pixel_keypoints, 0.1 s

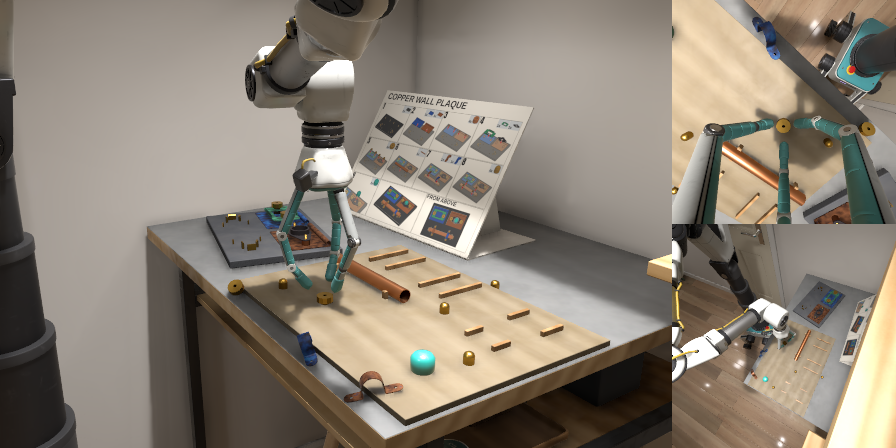R -18 83 953, 0 96 29, -66 -22 72, 36, tips 0 -25 200, 21 12 200, -21 12 200. Base. Camera 406, -1 -96 -29

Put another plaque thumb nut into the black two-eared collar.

R487481505499604507476589503i500500500m500500500 B500500500
